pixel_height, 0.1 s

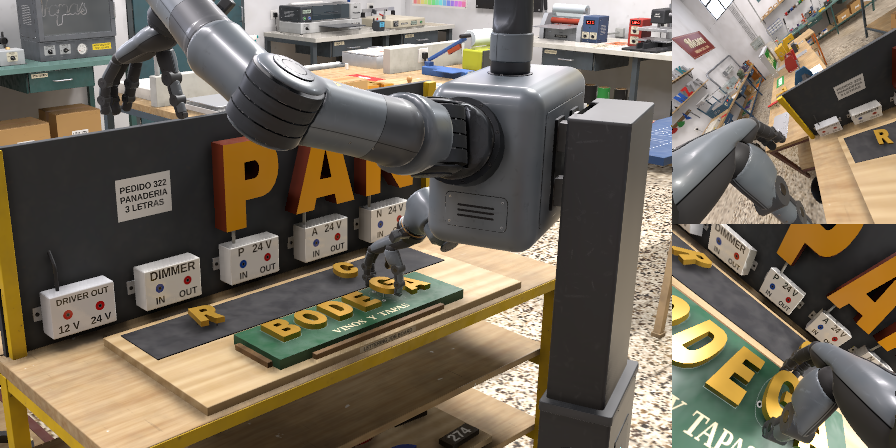R 103 724 1810, 0 100 0, -66 0 75, 66, tips 17 6 124, 27 87 125, 6 91 125, -14 43 56. L -289 252 1368, 0 100 0, 88 0 -48, 96, tips 17 13 122, 29 -106 123, 6 -107 125, -18 -107 121. Camera 793, 0 31 95, 100 1 0

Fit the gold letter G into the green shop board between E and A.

R383287060500500500486t502528497i499488500m500484498r500500500 L149106541
